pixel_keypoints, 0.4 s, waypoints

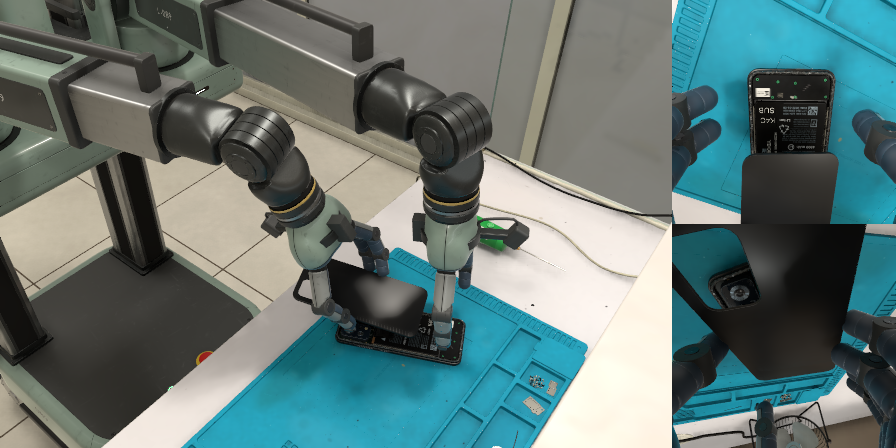R 31 83 797, 46 67 59, 42 -74 52, 68, tips 0 -44 146, 12 43 147, -12 38 147. L 139 99 783, 10 78 61, -28 61 -74, 85, tips 0 53 146, 12 -49 147, -12 -49 147. Camera 648, 0 -76 -65

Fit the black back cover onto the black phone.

R476502522515639502534574505t500503500i500495500m500500500 L614521490605676501617585493t500497500i500499500m500499500
